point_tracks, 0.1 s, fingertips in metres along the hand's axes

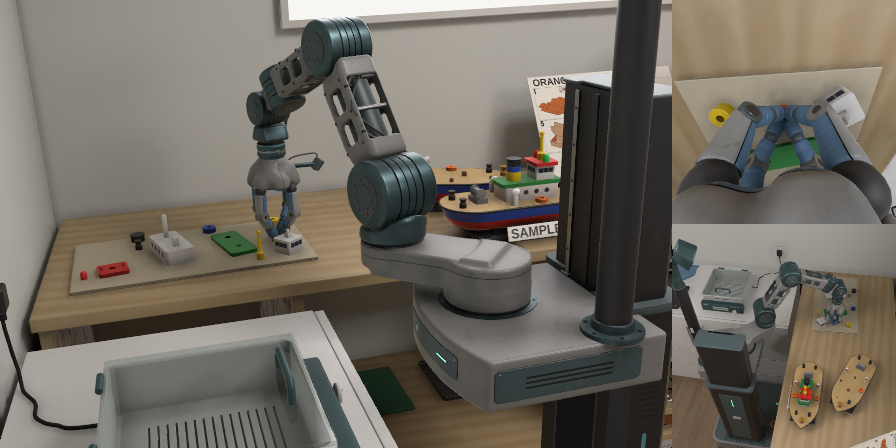R -127 10 1602, 4 95 32, -54 29 -79, 5, tips 0 -12 158, 13 0 158, 0 12 158, -11 0 159. Base. Camera 557, -4 -94 -32
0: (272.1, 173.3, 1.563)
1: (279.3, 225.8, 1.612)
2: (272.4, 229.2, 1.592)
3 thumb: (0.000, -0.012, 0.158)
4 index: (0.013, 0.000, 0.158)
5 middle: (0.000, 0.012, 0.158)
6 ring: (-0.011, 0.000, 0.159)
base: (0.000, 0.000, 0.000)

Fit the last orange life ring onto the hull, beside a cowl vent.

0: (272.1, 174.0, 1.564)
1: (278.7, 226.8, 1.610)
2: (273.1, 229.5, 1.594)
3 thumb: (0.000, -0.003, 0.153)
4 index: (-0.002, 0.000, 0.151)
5 middle: (0.000, -0.002, 0.151)
6 ring: (0.003, 0.000, 0.150)
